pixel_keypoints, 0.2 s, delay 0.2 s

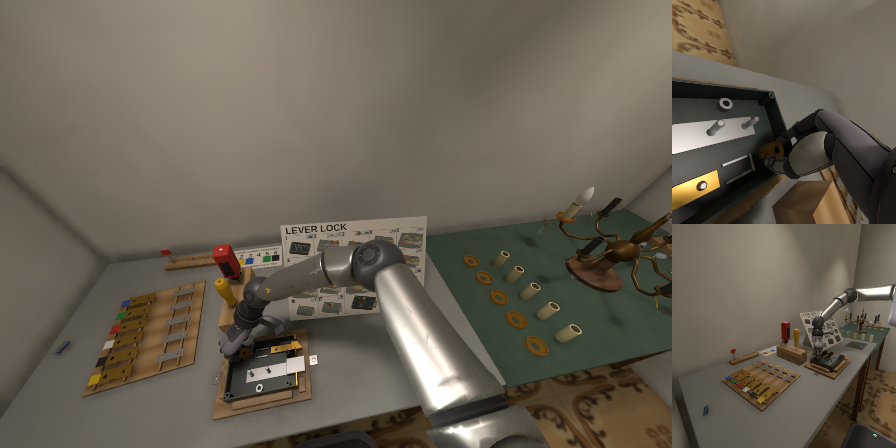R -240 335 580, 0 73 68, -74 45 -49, 11, tips 13 22 105, 13 53 105, 6 37 56, -8 35 50. Base. Camera 1511, 0 -73 -68

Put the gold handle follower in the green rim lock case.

R394667516411689509404697518t501508498i501493498m500500501r500500500
